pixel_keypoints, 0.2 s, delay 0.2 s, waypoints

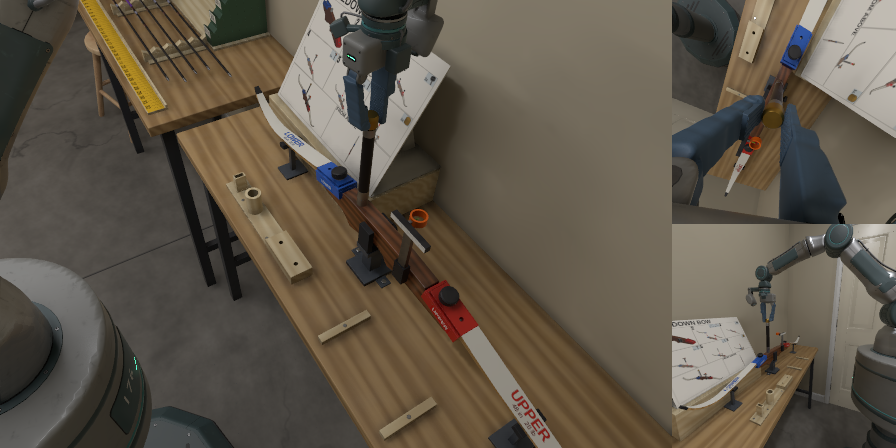R 65 -179 810, -1 66 75, 75 -49 45, 25. Base. Camera 843, 3 -65 -76

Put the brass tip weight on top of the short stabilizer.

R549241492536341507548344478 B501500500
